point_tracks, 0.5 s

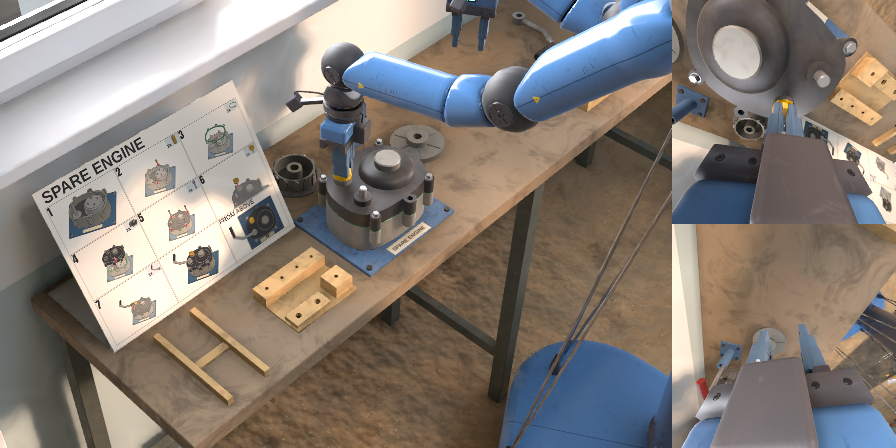R 263 -363 2121, 0 72 69, 97 17 -18, 41. L 13 -102 1929, 0 72 69, -41 63 -66, 7. Base. Camera 1402, 0 -72 -70
0: (473.2, -13.5, 2.038)
1: (452.8, 37.3, 2.127)
2: (483.1, 41.6, 2.115)
10: (342.4, 113.4, 1.846)
11: (339.1, 170.6, 1.921)
12: (345.1, 161.7, 1.938)
base: (0.000, 0.000, 0.000)

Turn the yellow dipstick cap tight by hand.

0: (473.2, -13.5, 2.038)
1: (452.7, 37.3, 2.127)
2: (483.1, 41.6, 2.116)
10: (342.9, 113.6, 1.847)
11: (336.7, 176.2, 1.911)
12: (348.3, 156.6, 1.949)
